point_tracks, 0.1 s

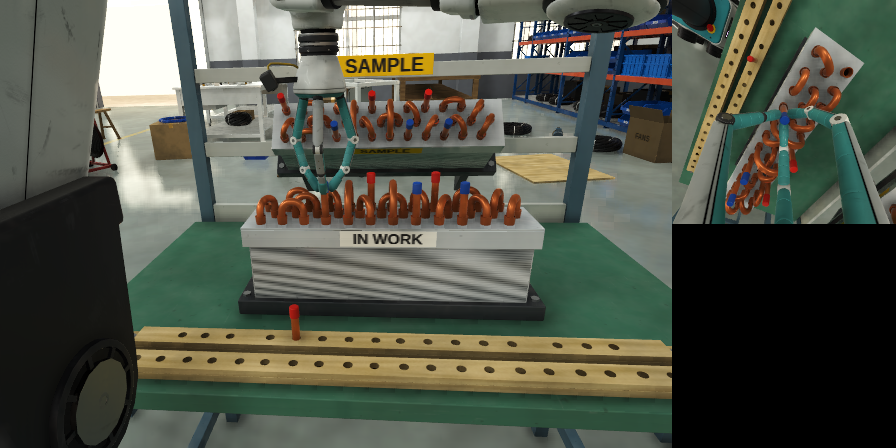R -20 -62 714, 3 93 36, 9 -36 93, 11, tips 0 -11 199, 11 6 199, -10 6 199. Base. Camera 405, -3 -93 -36
0: (320.1, 112.0, 0.671)
1: (322.0, 188.4, 0.700)
2: (324.1, 183.3, 0.728)
3: (0.000, -0.011, 0.199)
4: (0.011, 0.006, 0.199)
5: (-0.010, 0.006, 0.199)
base: (0.000, 0.000, 0.000)

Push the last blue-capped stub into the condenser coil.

0: (320.0, 112.0, 0.671)
1: (322.0, 188.1, 0.701)
2: (323.9, 183.5, 0.727)
3: (0.000, -0.011, 0.198)
4: (0.010, 0.006, 0.199)
5: (-0.010, 0.005, 0.199)
